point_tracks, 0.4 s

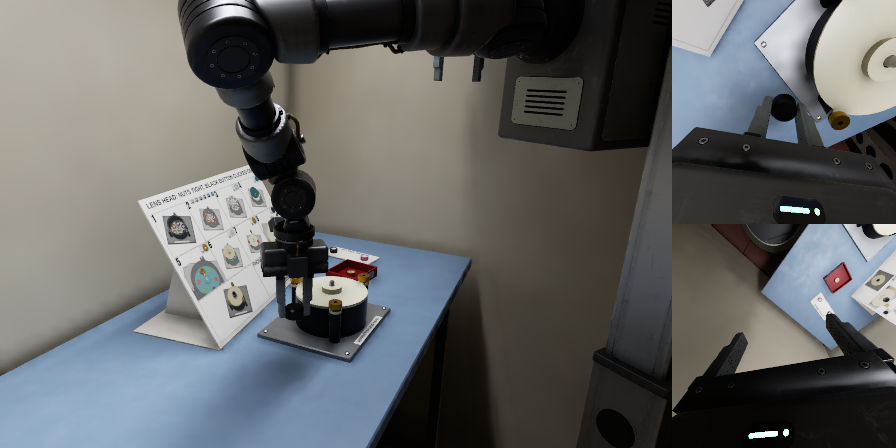R 290 -352 1143, -2 96 29, -88 12 -47, 110. L -74 150 853, -3 96 29, 97 -4 24, 32. Base. Camera 479, 2 -96 -29
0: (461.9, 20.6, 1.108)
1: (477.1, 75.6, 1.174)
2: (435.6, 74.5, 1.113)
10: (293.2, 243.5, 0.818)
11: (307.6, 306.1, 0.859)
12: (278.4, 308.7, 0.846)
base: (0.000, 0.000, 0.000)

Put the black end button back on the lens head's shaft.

0: (461.7, 21.0, 1.110)
1: (476.8, 75.9, 1.176)
2: (435.4, 74.7, 1.115)
10: (326.9, 209.1, 0.886)
11: (330.6, 269.2, 0.924)
12: (320.4, 269.9, 0.919)
